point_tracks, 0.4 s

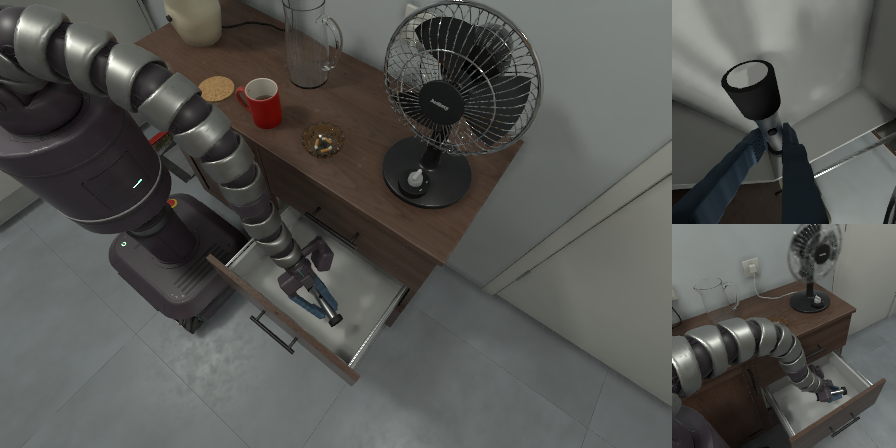R -13 250 1028, 50 71 49, 80 -60 4, 29. Camera 1109, 1 -47 -88
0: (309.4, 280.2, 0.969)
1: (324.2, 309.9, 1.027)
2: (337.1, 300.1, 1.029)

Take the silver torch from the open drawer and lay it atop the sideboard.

0: (300.8, 277.7, 0.912)
1: (322.0, 304.9, 0.975)
2: (331.6, 295.9, 0.975)
